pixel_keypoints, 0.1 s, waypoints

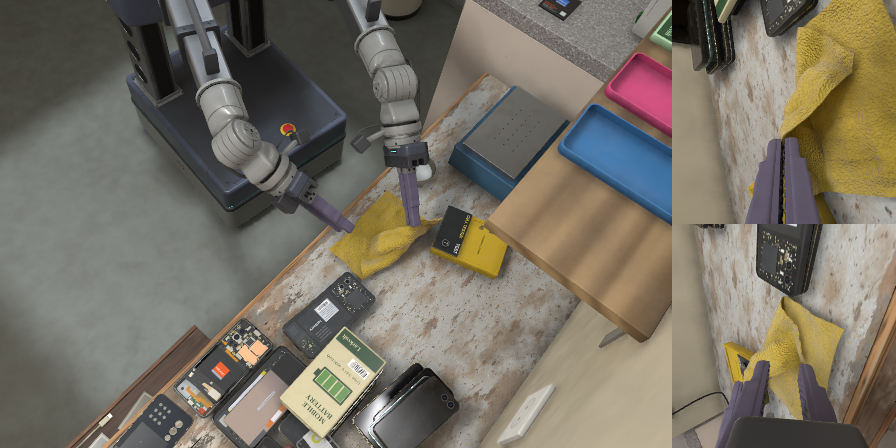R 10 2 1029, 70 54 47, -53 -5 85, 24. L 139 -8 1050, 16 96 22, -43 -14 89, 2. Camera 1740, 7 -46 -88

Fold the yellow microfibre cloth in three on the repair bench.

R459463491518507502502504504 L568393500573490498578493502
